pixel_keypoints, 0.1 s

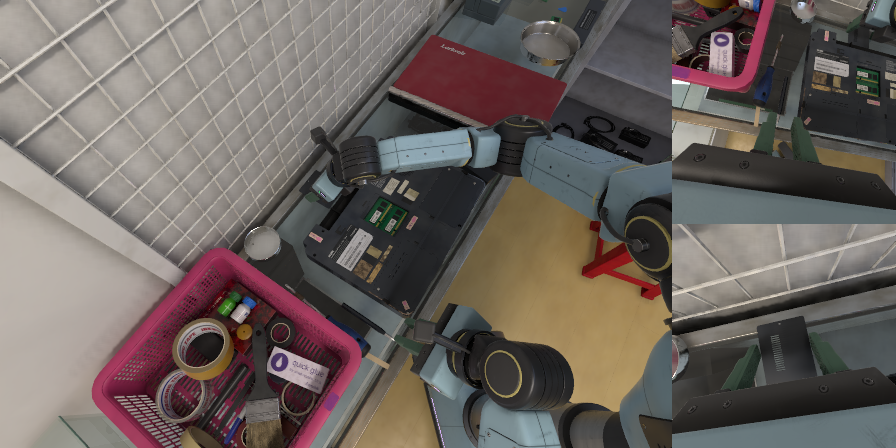R -35 -90 839, -37 12 92, 57 -75 33, 69. L 115 174 582, -43 5 90, 58 -75 32, 22. Camera 734, -5 -43 -90

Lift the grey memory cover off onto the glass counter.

R504421501470466498497417504 L626691500
